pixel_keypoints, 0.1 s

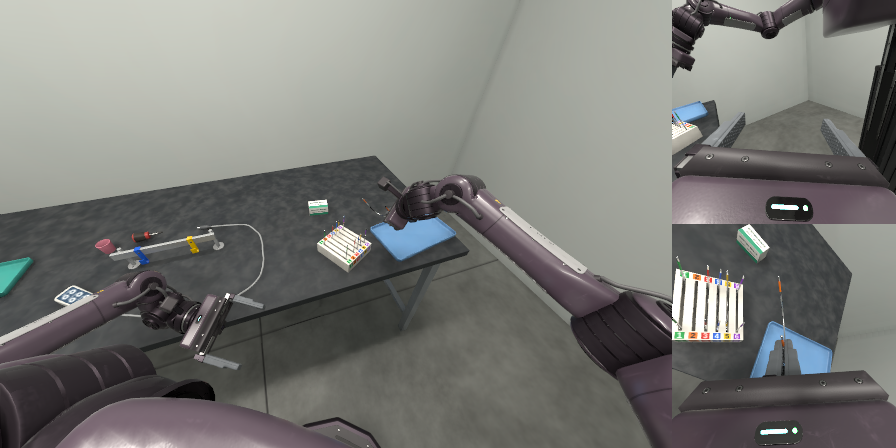R 169 -36 693, -11 6 99, 55 -83 11, 1. L -193 241 492, 97 21 -12, -24 81 -54, 110. Camera 631, 0 -73 -68

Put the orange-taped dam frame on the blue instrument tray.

R573478531560485528562479525 L363641500397713500424618500
